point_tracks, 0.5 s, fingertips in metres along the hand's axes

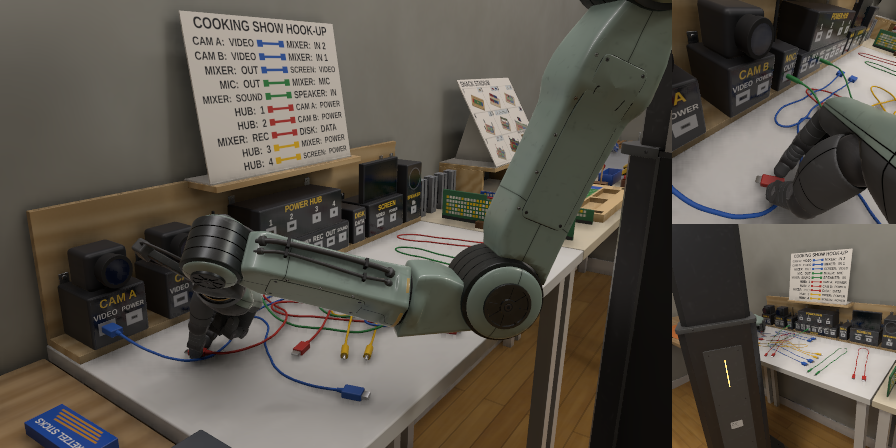R -203 184 847, -38 84 38, 33 -27 91, 1, tips 21 41 149, 22 68 150, 8 53 80, -13 50 72. Base. Camera 426, -1 -96 -27
0: (226.3, 280.0, 0.801)
1: (199.0, 346.1, 0.837)
2: (206.3, 339.8, 0.856)
3 thumb: (0.021, 0.041, 0.149)
4 index: (0.022, 0.068, 0.150)
5 middle: (0.008, 0.053, 0.080)
6 ring: (-0.013, 0.050, 0.072)
base: (0.000, 0.000, 0.000)

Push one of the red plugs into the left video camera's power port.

0: (230.6, 273.4, 0.800)
1: (206.5, 338.3, 0.843)
2: (215.0, 332.8, 0.860)
3 thumb: (0.020, 0.047, 0.147)
4 index: (0.023, 0.063, 0.149)
5 middle: (0.008, 0.052, 0.082)
